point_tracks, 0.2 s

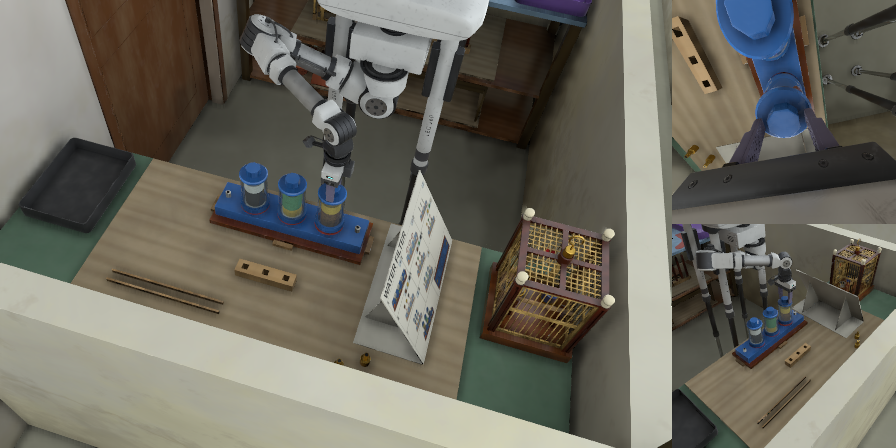R -6 -95 1591, -7 60 80, 31 -75 58, 56. Base. Camera 1446, 7 -60 -80
0: (335.8, 157.5, 1.494)
1: (328.5, 198.0, 1.569)
2: (337.1, 177.9, 1.613)
base: (0.000, 0.000, 0.000)

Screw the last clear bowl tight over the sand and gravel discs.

0: (335.9, 157.5, 1.494)
1: (335.0, 198.5, 1.568)
2: (330.9, 177.2, 1.612)
